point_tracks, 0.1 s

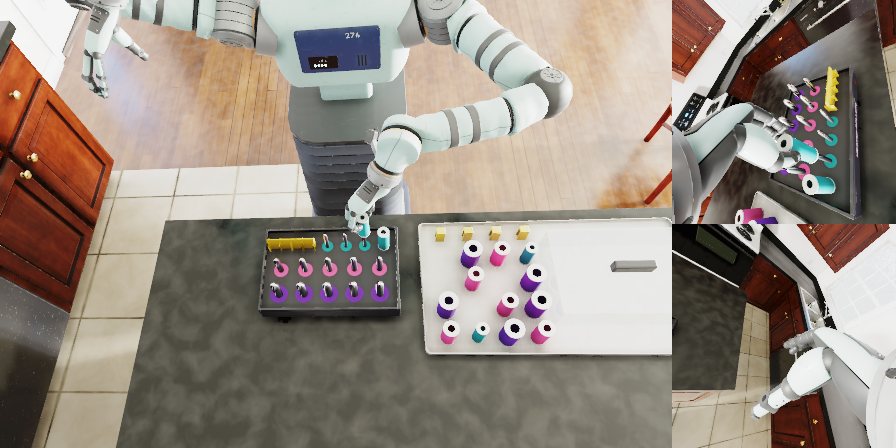R -372 -263 845, 10 47 88, -58 75 -34, 81, tips 13 -10 103, 18 89 104, 3 90 105. L 55 -12 997, 10 47 87, 72 -64 26, 19, tips 13 -25 104, 18 -56 105, 3 -57 105. Base. Camera 1046, -10 -47 -88
0: (84.7, 14.3, 0.740)
1: (143.1, 54.6, 0.862)
2: (101.5, 91.4, 0.829)
3: (0.013, -0.010, 0.103)
4: (0.018, 0.089, 0.104)
5: (0.003, 0.090, 0.105)
10: (358.1, 185.7, 0.892)
11: (368.3, 211.2, 1.002)
12: (354.9, 223.3, 0.992)
13: (0.013, -0.025, 0.104)
14: (0.018, -0.056, 0.105)
15: (0.003, -0.057, 0.105)
base: (0.000, 0.000, 0.000)

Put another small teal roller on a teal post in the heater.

0: (85.0, 14.1, 0.740)
1: (143.3, 54.4, 0.862)
2: (101.7, 91.3, 0.828)
10: (357.1, 185.9, 0.894)
11: (364.6, 213.7, 1.002)
12: (356.2, 221.1, 0.996)
13: (0.014, -0.035, 0.101)
14: (0.018, -0.048, 0.103)
15: (0.003, -0.054, 0.104)
base: (0.000, 0.000, -0.001)
